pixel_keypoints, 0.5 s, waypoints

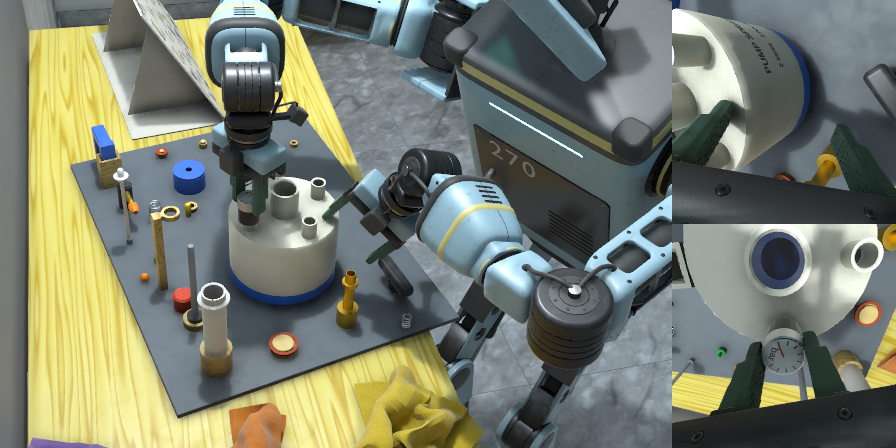R -135 -38 1368, -6 74 67, 73 49 -47, 35. L 26 17 1427, -52 43 73, 70 70 9, 90. Base. Camera 1911, 6 -74 -67

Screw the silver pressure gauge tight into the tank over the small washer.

R412373502418451505408480499 L556468503539554502491484503 B500500500
